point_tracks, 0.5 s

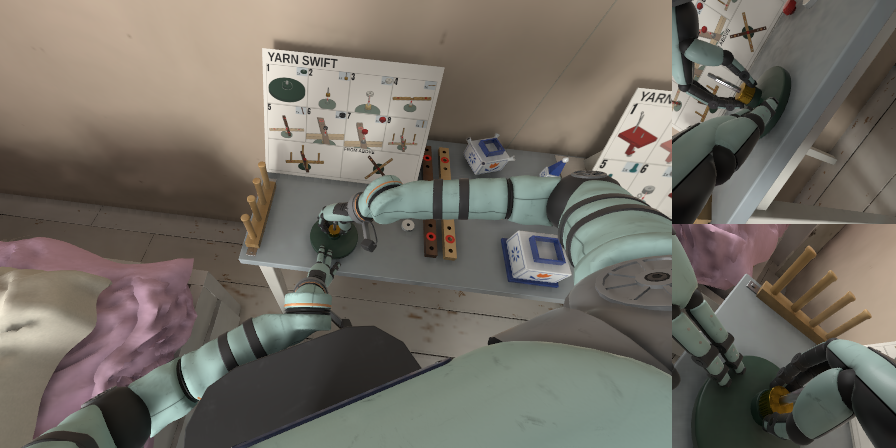R -4 16 717, -4 50 87, -91 -38 18, 19, tips 7 23 104, 19 54 105, 4 56 105. L -44 141 690, -17 44 88, -20 86 -47, 25, tips 46 -87 63, 22 -121 81, 3 -129 86. Base. Camera 671, 4 -49 -87
0: (335.0, 201.9, 0.613)
1: (340.6, 232.9, 0.714)
2: (325.7, 226.6, 0.721)
3: (0.007, 0.023, 0.104)
4: (0.019, 0.054, 0.105)
5: (0.004, 0.056, 0.105)
10: (322.8, 268.3, 0.584)
11: (313.5, 293.8, 0.679)
12: (318.0, 275.3, 0.700)
13: (0.046, -0.087, 0.063)
14: (0.022, -0.121, 0.081)
15: (0.003, -0.129, 0.086)
base: (0.000, 0.000, 0.000)

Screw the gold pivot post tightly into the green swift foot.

0: (334.9, 201.0, 0.613)
1: (337.2, 231.6, 0.714)
2: (329.1, 226.6, 0.720)
3: (0.023, 0.050, 0.093)
4: (0.017, 0.038, 0.099)
5: (0.003, 0.049, 0.102)
10: (321.9, 267.8, 0.589)
11: (313.3, 291.3, 0.686)
12: (316.2, 279.1, 0.700)
15: (0.001, -0.120, 0.094)
